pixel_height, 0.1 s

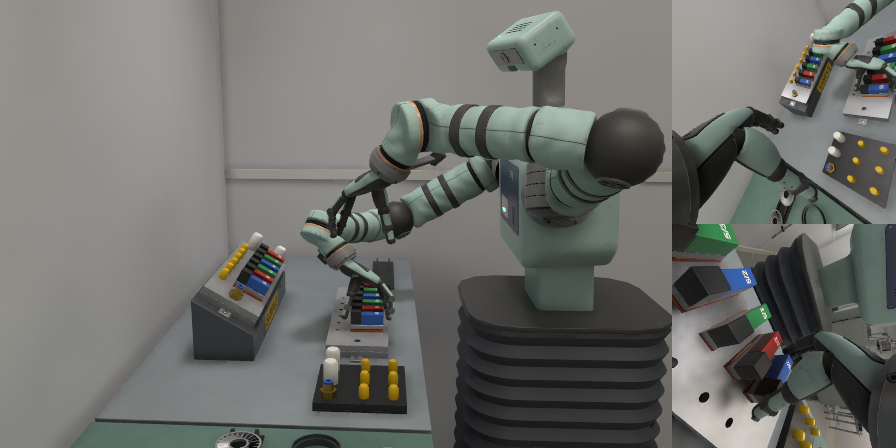R 63 489 1287, -2 93 -37, 100 0 -5, 79, tips 13 -7 104, 18 85 105, 3 84 106. L 43 251 1022, 0 100 0, 84 0 -54, 81, tips 13 10 103, 18 -89 104, 3 -90 105. Base. Camera 549, 0 22 97, 100 0 0

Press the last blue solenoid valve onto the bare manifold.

R366314060518501499499t500500500i499500500m500500500 L362233298 B500500500
